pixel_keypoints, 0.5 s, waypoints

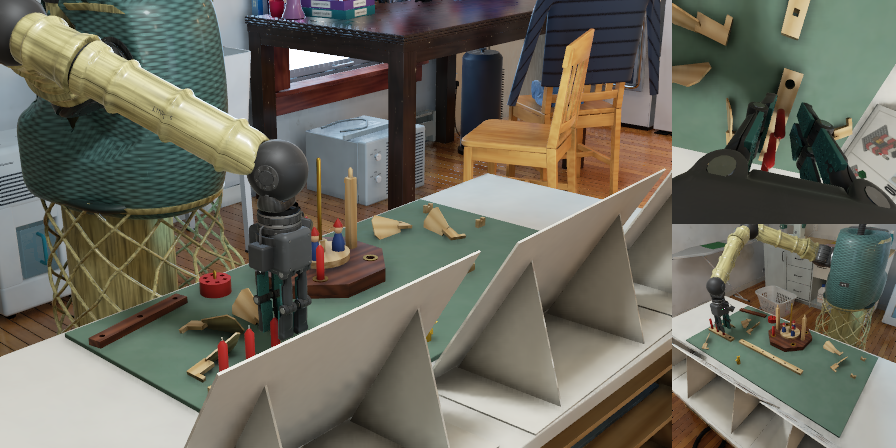R -79 142 1425, 1 94 33, 72 22 -65, 30. Base. Camera 702, -2 -94 -34

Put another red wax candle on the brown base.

R444539503435645503458659503
